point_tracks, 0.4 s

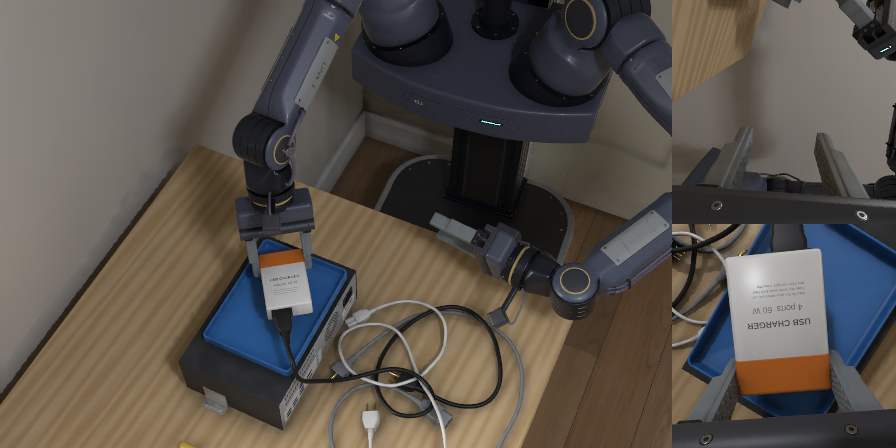R -83 61 1506, 8 79 61, -99 15 -7, 68. L 166 7 1524, -82 -42 39, -26 -33 -91, 53. Camera 1391, -3 -59 -81
0: (271.8, 199.8, 1.432)
1: (309.0, 257.9, 1.509)
2: (252.6, 266.9, 1.502)
10: (510.4, 260.5, 1.478)
11: (437.9, 219.3, 1.492)
12: (445.4, 234.7, 1.557)

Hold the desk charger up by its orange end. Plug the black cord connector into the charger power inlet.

0: (270.8, 198.7, 1.433)
1: (304.9, 257.8, 1.509)
2: (254.8, 265.5, 1.503)
10: (509.5, 260.1, 1.478)
11: (437.0, 219.0, 1.492)
12: (444.7, 234.4, 1.557)
